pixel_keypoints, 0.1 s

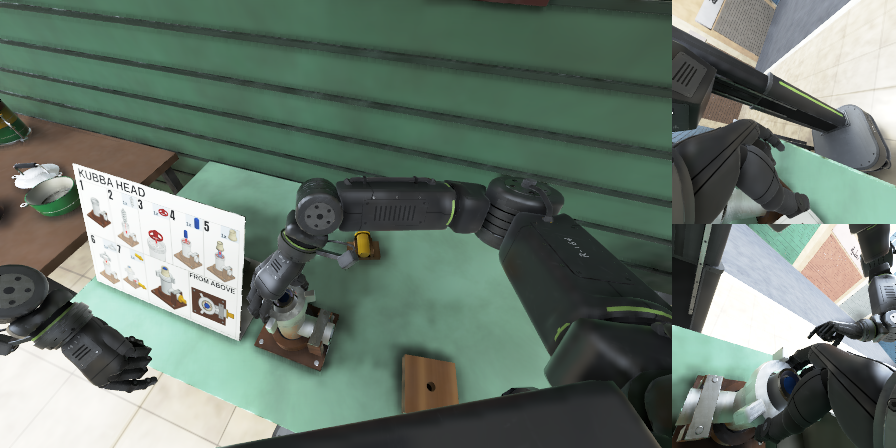R -92 139 482, -1 62 78, -76 50 -41, 73, tips 13 -3 104, 18 83 105, 3 83 105, -10 78 102, -23 78 90. L -323 231 447, 25 42 87, -65 -60 47, 41, tips 12 -3 104, 13 -75 105, 5 -37 62, -8 -34 55, -18 -33 50. Base. Head -8 52. Camera 629, 0 -62 -79

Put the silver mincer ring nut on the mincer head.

R439568508466595501431635514t500525500i499485501m501492500r501497500 L226708500302680502315730497t501500500i500500500m500500499r500500500l500500500
